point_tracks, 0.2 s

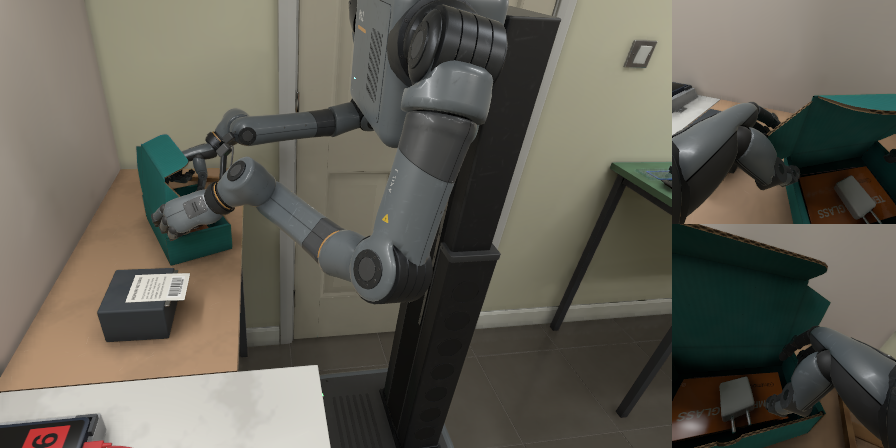R -389 -83 1109, -20 98 10, -98 -19 -12, 38, tips 16 9 124, 27 84 125, 6 44 75, -13 40 67. L -337 -3 922, -44 33 84, 80 -29 53, 25, tips 17 -18 123, 26 -75 124, 6 -44 75, -13 -40 66. Base. Camera 626, 6 -84 -53
0: (189.5, 143.2, 1.097)
1: (193.3, 192.4, 1.112)
2: (170.0, 187.9, 1.105)
3: (0.016, 0.009, 0.124)
4: (0.027, 0.084, 0.125)
5: (0.006, 0.044, 0.075)
6: (-0.013, 0.040, 0.067)
10: (184.0, 200.9, 0.822)
11: (186.0, 218.7, 0.934)
12: (164.7, 224.9, 0.910)
13: (0.017, -0.018, 0.123)
14: (0.026, -0.075, 0.124)
15: (0.006, -0.044, 0.075)
16: (-0.013, -0.040, 0.066)
base: (0.000, 0.000, 0.000)

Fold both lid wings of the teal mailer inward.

0: (185.4, 136.5, 1.096)
1: (192.3, 185.6, 1.115)
2: (168.8, 182.1, 1.110)
3: (0.017, 0.009, 0.124)
10: (183.0, 201.2, 0.821)
11: (185.1, 219.1, 0.933)
12: (163.8, 225.2, 0.909)
13: (0.017, -0.018, 0.124)
15: (0.006, -0.043, 0.075)
